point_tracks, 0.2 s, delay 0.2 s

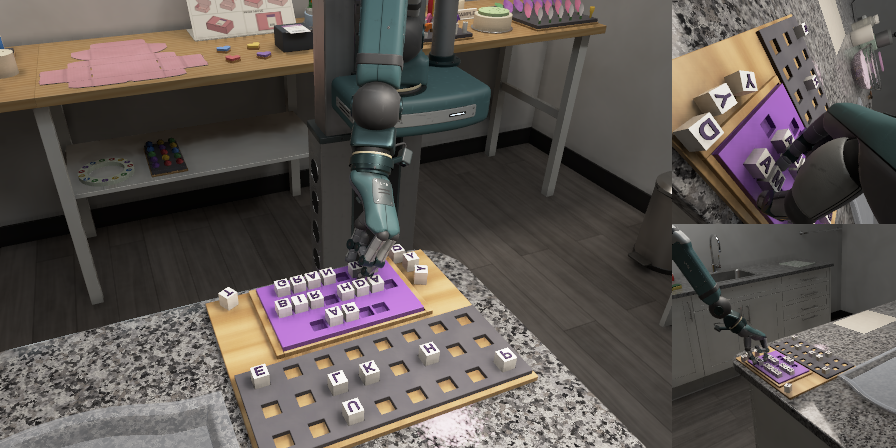R 33 61 871, -39 81 44, 35 57 -74, 14, tips 15 26 124, 15 67 125, 7 43 71. Base. Camera 561, 0 -84 -54
0: (391.0, 197.4, 0.818)
1: (352.3, 256.1, 0.883)
2: (360.9, 270.1, 0.858)
3: (0.015, 0.026, 0.124)
4: (0.015, 0.067, 0.125)
5: (0.007, 0.043, 0.071)
base: (0.000, 0.000, 0.000)

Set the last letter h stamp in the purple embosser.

0: (391.5, 189.0, 0.810)
1: (352.5, 248.8, 0.876)
2: (361.4, 263.1, 0.850)
4: (0.014, 0.069, 0.125)
5: (0.007, 0.043, 0.072)
